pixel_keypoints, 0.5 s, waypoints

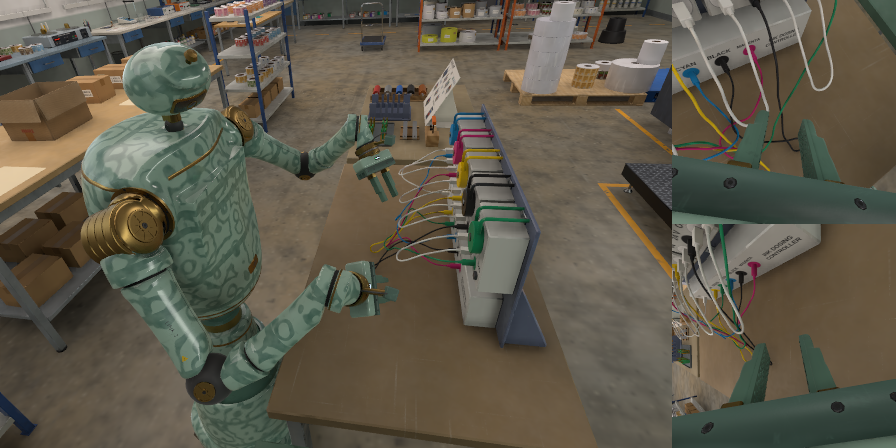R 109 151 870, 56 15 81, 9 96 -25, 32. L 150 -82 1076, 43 90 1, -77 38 -50, 32. Base. Camera 1674, -5 -81 -58

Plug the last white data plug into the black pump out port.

R466700365513698355512738335 L533399500545460500558451500 B500500500
